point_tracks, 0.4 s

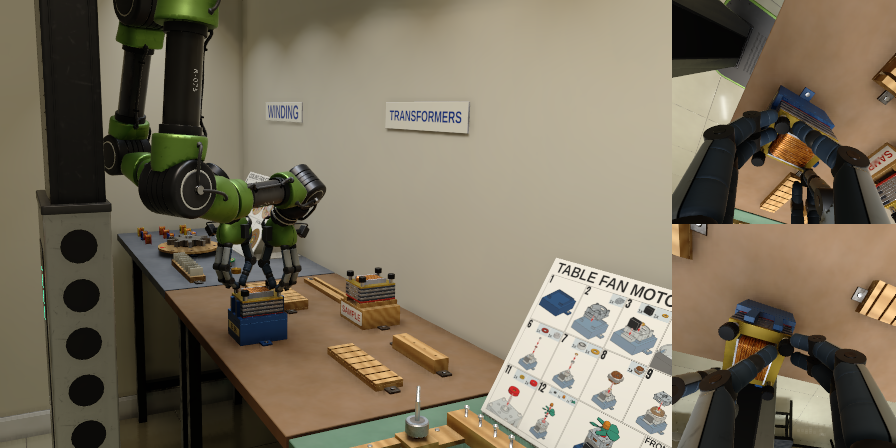R -131 134 1482, -3 99 13, 77 11 -63, 13, tips 0 -16 144, 12 15 146, -12 14 146. L -228 130 1505, 2 99 12, 62 -11 78, 16, tips 0 18 145, 12 -15 147, -12 -15 147. Base. Camera 1340, 2 -98 -17
0: (278.3, 229.7, 1.467)
1: (271.8, 281.1, 1.493)
2: (282.3, 283.6, 1.472)
3: (0.000, -0.016, 0.144)
4: (0.012, 0.015, 0.146)
5: (-0.012, 0.014, 0.146)
10: (233.4, 227.8, 1.490)
11: (241.2, 278.3, 1.519)
12: (229.7, 281.0, 1.491)
13: (0.000, 0.018, 0.145)
14: (0.012, -0.015, 0.147)
15: (-0.012, -0.015, 0.147)
base: (0.000, 0.000, 0.000)

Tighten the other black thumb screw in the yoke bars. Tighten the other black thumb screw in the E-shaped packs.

0: (277.3, 229.4, 1.467)
1: (272.3, 281.9, 1.483)
2: (280.9, 282.4, 1.480)
3: (0.000, -0.013, 0.146)
4: (0.012, 0.011, 0.146)
5: (-0.012, 0.010, 0.146)
10: (232.3, 227.9, 1.486)
11: (236.4, 278.4, 1.515)
12: (234.0, 280.5, 1.495)
13: (0.000, 0.013, 0.145)
14: (0.012, -0.009, 0.147)
15: (-0.012, -0.009, 0.147)
